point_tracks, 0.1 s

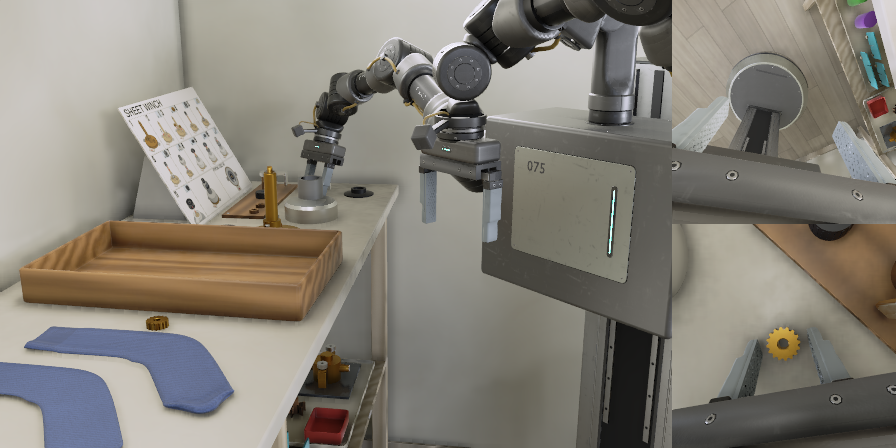R -54 -84 1949, -23 97 3, -68 -18 71, 49. L 170 -1 1086, 2 96 27, -57 -21 79, 110. Base. Camera 468, -2 -96 -27
0: (324.5, 142.4, 1.945)
1: (322.6, 191.5, 1.924)
2: (304.5, 187.3, 1.973)
10: (458.8, 136.4, 1.054)
11: (425.9, 212.5, 1.138)
12: (491.1, 232.2, 1.035)
base: (0.000, 0.000, 0.000)

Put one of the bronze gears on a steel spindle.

0: (324.4, 142.7, 1.945)
1: (317.1, 190.5, 1.939)
2: (309.6, 188.7, 1.959)
10: (458.9, 136.4, 1.054)
11: (426.0, 212.5, 1.138)
12: (491.2, 232.2, 1.035)
